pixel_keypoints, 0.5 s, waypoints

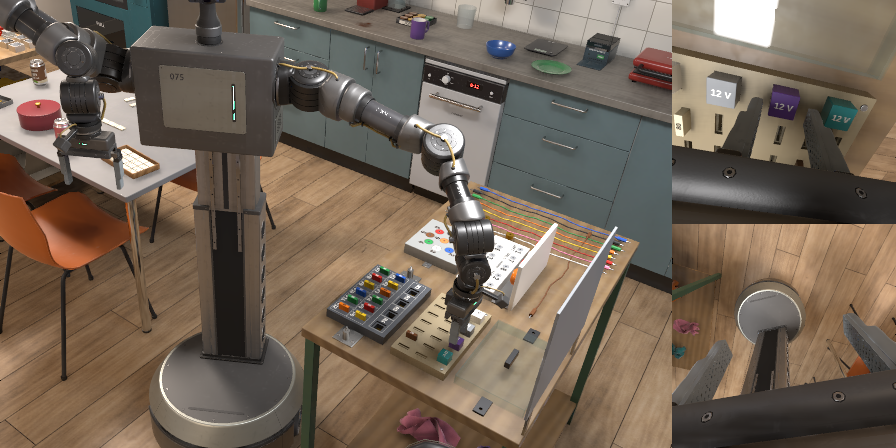R -559 -100 1569, -6 83 55, -99 -10 4, 110. L 301 268 1671, -6 84 55, -57 42 -71, 42. Base. Camera 1169, 6 -83 -55

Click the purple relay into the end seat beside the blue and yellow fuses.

R252364500 L627617509614682510625662509 B500500500
